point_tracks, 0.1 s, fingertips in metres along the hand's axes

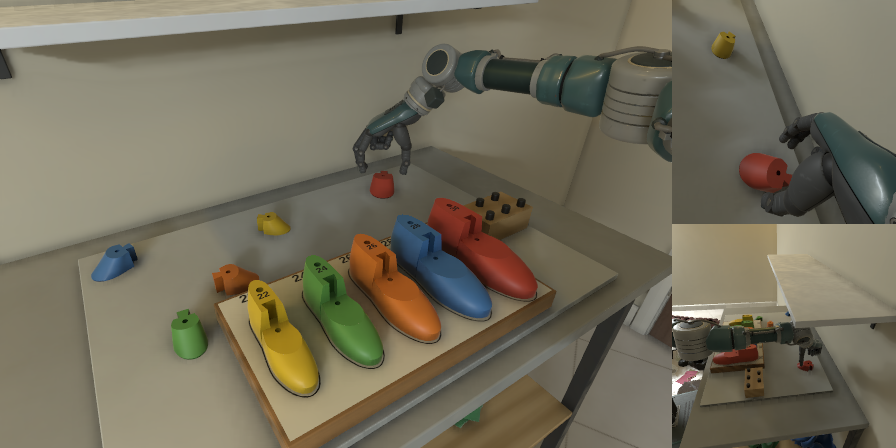R 98 -119 853, 1 85 53, -98 -10 18, 67, tips 15 6 125, 23 88 126, 7 87 125, -10 40 66, -21 39 59. Base. Camera 1226, -1 -84 -54
0: (385.5, 108.4, 0.789)
1: (403.3, 167.4, 0.845)
2: (361.6, 164.2, 0.861)
3 thumb: (0.015, 0.006, 0.125)
4 index: (0.023, 0.088, 0.126)
5 middle: (0.007, 0.087, 0.125)
6 ring: (-0.010, 0.040, 0.066)
7 little: (-0.021, 0.039, 0.059)
base: (0.000, 0.000, 0.000)

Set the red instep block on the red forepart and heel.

0: (386.2, 110.3, 0.795)
1: (404.1, 168.4, 0.852)
2: (362.5, 165.8, 0.866)
5 middle: (0.007, 0.088, 0.125)
6 ring: (-0.010, 0.040, 0.065)
